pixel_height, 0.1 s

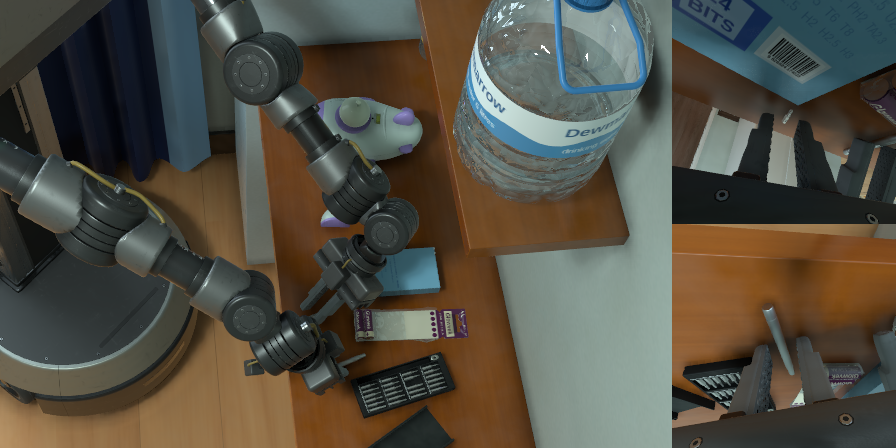R 109 1675 641, 42 88 19, -42 0 91, 24. L 74 1671 731, -54 76 -36, 56 0 -83, 20. Camera 1691, 6 88 47, 100 -7 0

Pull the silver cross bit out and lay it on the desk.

R335361026 L314308027
